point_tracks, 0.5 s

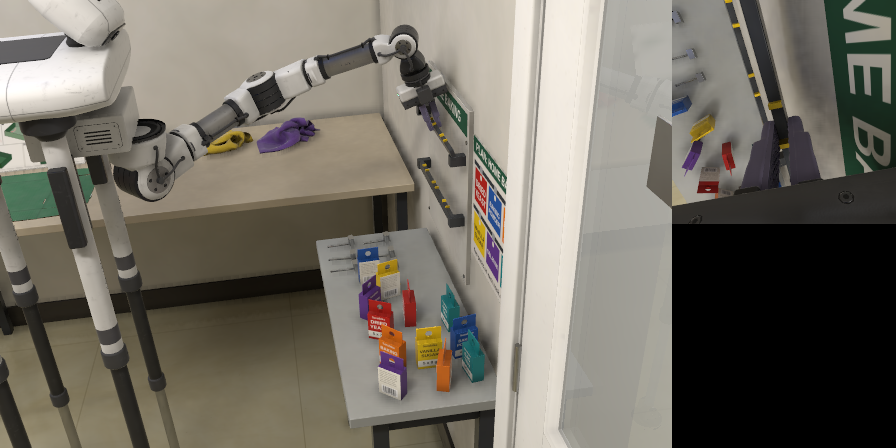R 243 -249 1800, 38 78 49, 92 -39 -9, 10. Base. Camera 1093, -7 -87 -48
0: (417.3, 80.0, 1.740)
1: (427.3, 125.0, 1.801)
2: (438.4, 120.2, 1.798)
base: (0.000, 0.000, 0.000)

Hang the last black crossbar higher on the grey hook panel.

0: (417.4, 80.3, 1.742)
1: (425.4, 126.0, 1.803)
2: (440.3, 119.7, 1.799)
